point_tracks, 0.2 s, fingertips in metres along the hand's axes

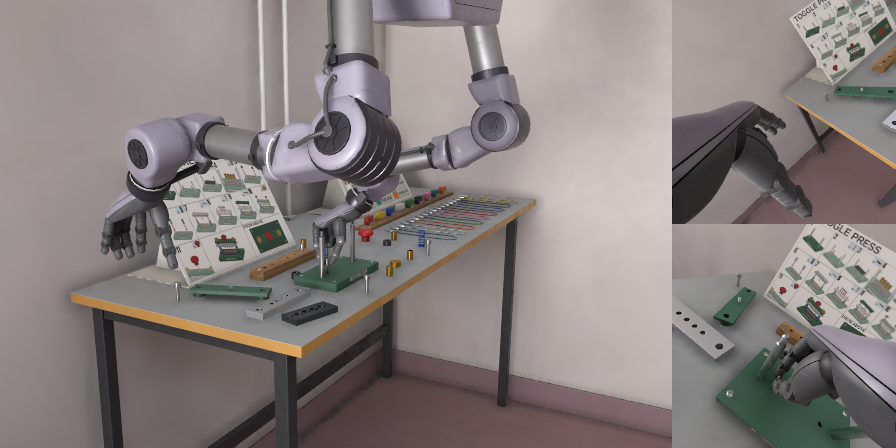R -18 81 1603, -6 100 7, -94 -8 34, 0, tips 15 38 124, 21 55 125, 5 44 68, -11 41 61, -27 38 55. L -302 51 1175, 10 94 32, 70 16 -69, 96, tips 15 12 123, 26 -105 124, 5 -106 125, -16 -106 122, -40 -102 103. Base. Camera 496, 0 -97 -23
0: (329.8, 205.7, 1.595)
1: (331.0, 259.2, 1.600)
2: (322.7, 258.4, 1.606)
3 thumb: (0.015, 0.038, 0.124)
4 index: (0.021, 0.055, 0.125)
5 middle: (0.005, 0.044, 0.068)
6 ring: (-0.011, 0.041, 0.061)
7 little: (-0.027, 0.038, 0.055)
10: (138.0, 184.4, 1.136)
11: (171.2, 261.0, 1.135)
12: (134.2, 247.6, 1.215)
13 thumb: (0.015, 0.012, 0.123)
14 index: (0.026, -0.105, 0.124)
15 middle: (0.005, -0.106, 0.125)
16 ring: (-0.016, -0.106, 0.122)
17 little: (-0.040, -0.102, 0.103)
base: (0.000, 0.000, 0.000)

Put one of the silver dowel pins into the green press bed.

0: (329.5, 207.0, 1.596)
1: (330.7, 260.5, 1.601)
2: (322.4, 259.7, 1.607)
3 thumb: (0.016, 0.042, 0.123)
4 index: (0.021, 0.051, 0.124)
7 little: (-0.027, 0.038, 0.056)
10: (138.0, 184.4, 1.136)
11: (171.3, 260.9, 1.135)
12: (134.2, 247.5, 1.215)
